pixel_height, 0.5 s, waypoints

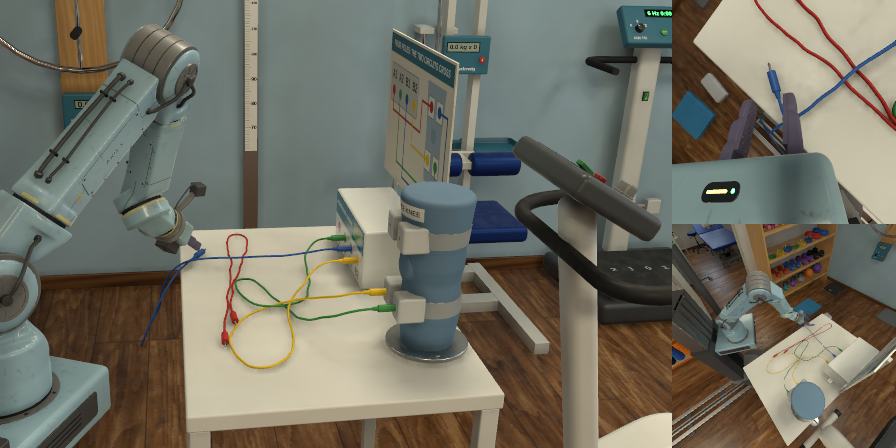R -264 629 1537, 36 65 67, 88 1 -47, 32. Base. Camera 673, 1 35 94, 100 -4 0

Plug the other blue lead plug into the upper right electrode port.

R201251013501484501500
